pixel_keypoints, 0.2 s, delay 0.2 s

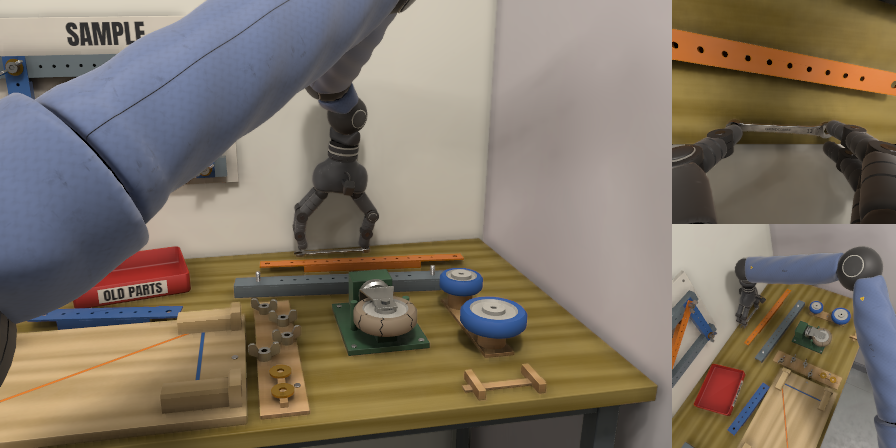R -5 29 1232, -10 91 41, -98 -3 -18, 109, tips 0 -67 177, 15 65 178, -15 65 178. Base. Camera 434, -2 -95 -30

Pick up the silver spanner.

R505443500529525500466520499t500500500i500500500m500500500 B500500500
